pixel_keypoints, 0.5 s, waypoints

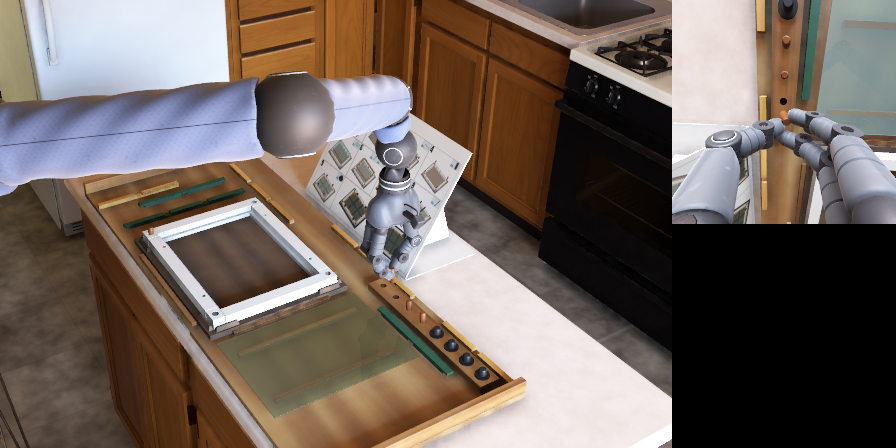R 108 80 1814, -1 84 55, -86 28 -43, 0, tips 0 -10 175, 15 14 178, -15 2 174. Base. Camera 1150, 1 -84 -54

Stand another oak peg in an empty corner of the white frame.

R493420563494493558486497558t500513494i500484493m500496498 B500500500
